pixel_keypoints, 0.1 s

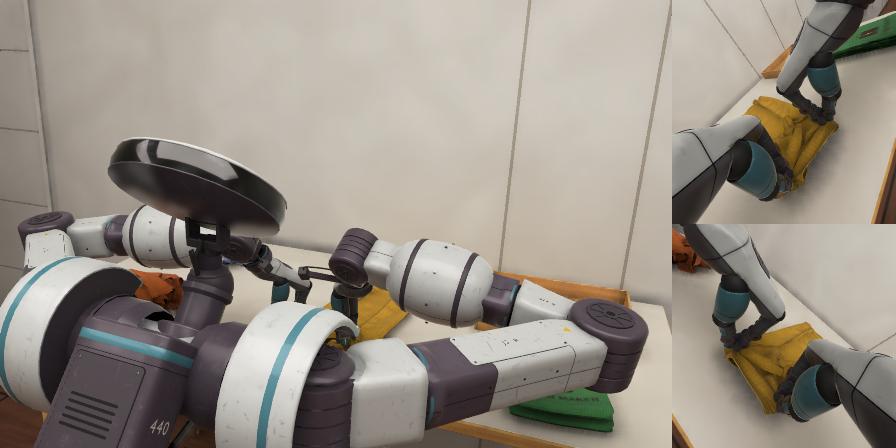R 19 244 1317, -2 96 26, 6 -26 96, 0, tips 20 51 153, 31 61 155, 6 68 154. L -106 226 1369, -5 96 27, -78 13 -62, 0, tips 20 -48 154, 29 -60 154, 5 -63 154. Base. Camera 1487, 3 -95 -30

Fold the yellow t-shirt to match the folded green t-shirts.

R510585501t503520493i498487495m500496498 L455569501450645501457642501t504479493i500512495m501506497 B500500500
